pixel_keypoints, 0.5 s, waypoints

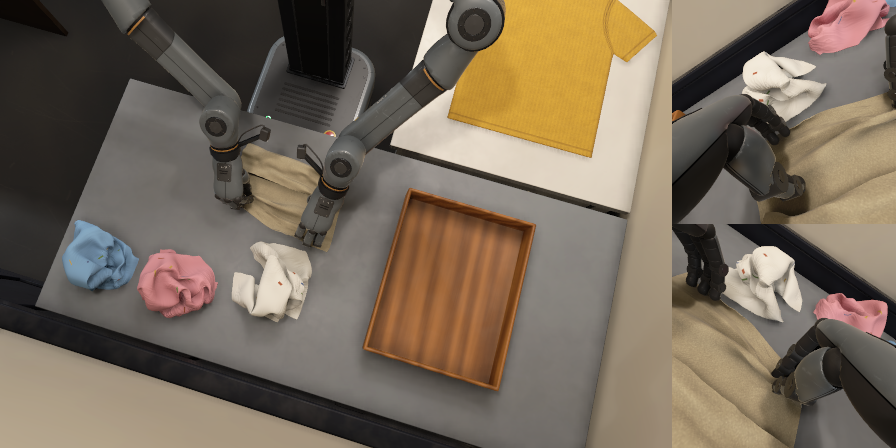R -212 -67 1186, 17 25 95, -20 96 -21, 0, tips 16 39 124, 24 52 125, 6 51 124, -13 47 121. L -63 -8 1165, -17 17 97, 32 -92 21, 54, tips 17 -11 124, 27 -82 125, 6 -82 124, -16 -82 121. Base. Camera 1165, 0 -20 -98

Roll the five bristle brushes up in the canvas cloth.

R392432502412451502410463502t504530486i499483492m500492496r500500500 L479480503477475502468514503t500499500i500501500m500500500r500501500 B500500500
